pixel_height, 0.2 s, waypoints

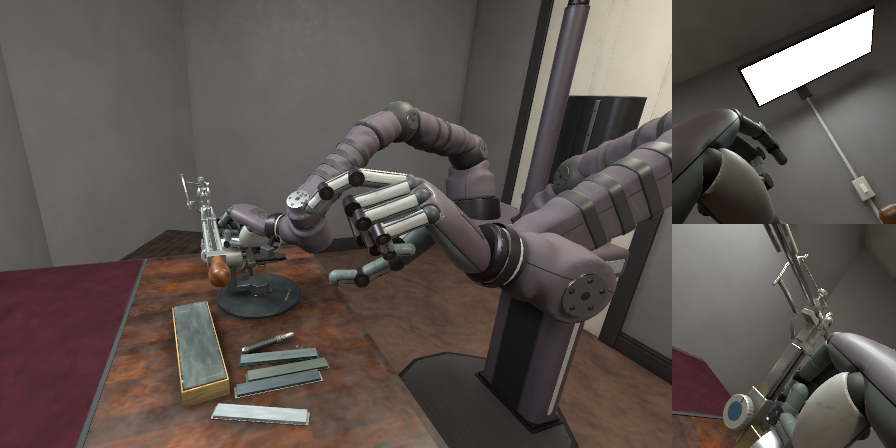R -263 339 798, -69 67 29, -61 -75 25, 0, tips 22 46 89, 15 43 141, 6 35 80, -9 32 71, -22 31 63. L 0 139 340, -94 33 -3, 32 94 11, 45, tips 15 1 140, 15 -84 140, 7 -35 80, -9 -32 70, -22 -32 63. Camera 500, 1 33 94, 100 -4 0

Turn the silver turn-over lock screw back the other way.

R220236176500500499500t500500500i500497499m500499501r500500500l500500500 L330240362500499501499t499500499i500499500m500499498r500499499l500500499
